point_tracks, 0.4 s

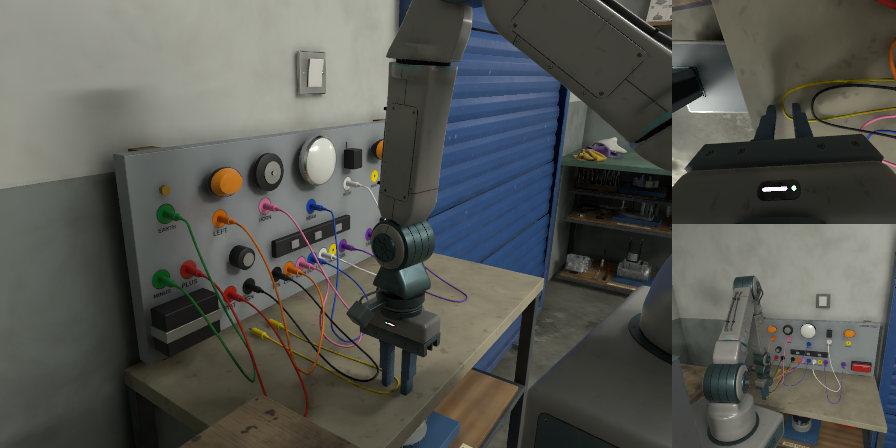R 93 238 742, 0 96 29, -76 -18 62, 23. Base. Camera 453, 0 -96 -29
0: (398.8, 308.3, 0.708)
1: (408.3, 385.5, 0.729)
2: (384.5, 374.6, 0.756)
base: (0.000, 0.000, 0.000)

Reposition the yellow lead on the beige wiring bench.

0: (398.7, 308.0, 0.709)
1: (401.7, 382.5, 0.736)
2: (390.6, 377.5, 0.749)
